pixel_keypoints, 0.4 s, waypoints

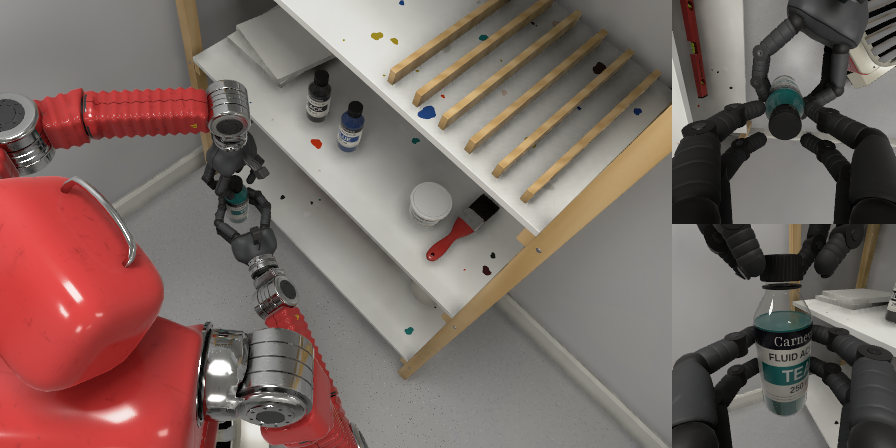R -214 -49 1230, -39 -84 38, 91 -31 26, 43, tips 18 -30 146, 18 29 145, -18 29 146, -18 -30 146. L -207 -88 1160, -11 44 89, -67 62 -39, 36, tips 18 26 146, 18 -26 146, -18 -26 147, -18 26 147. Camera 1145, 11 -43 -90

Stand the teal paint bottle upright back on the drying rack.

R419536500390469501411459498t500525491i500462483m500463485r500536485 L391371468381439468407407474t500506500i500493500m500493500r500507500
